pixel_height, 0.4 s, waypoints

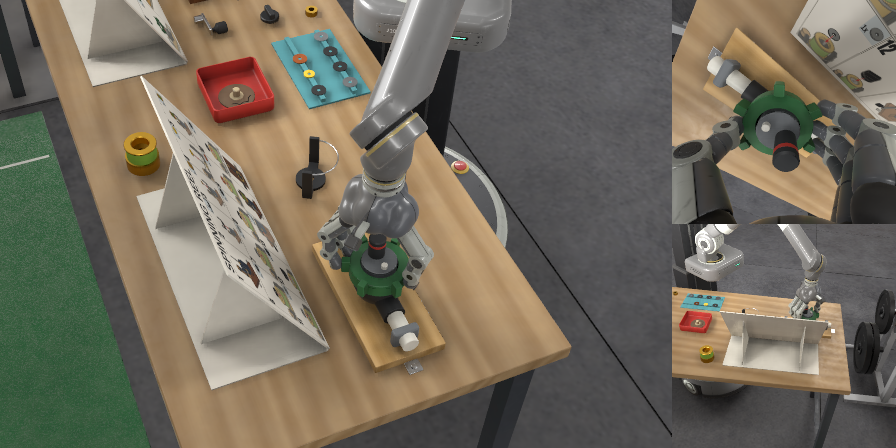R 95 1176 936, -1 100 0, -86 -1 51, 87, tips 0 -64 175, 30 51 178, 0 47 178, -30 52 178. Camera 1272, 2 76 65, 100 -3 0

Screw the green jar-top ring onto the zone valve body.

R377258094500599499485t500529498i500484498m500485498r500484499
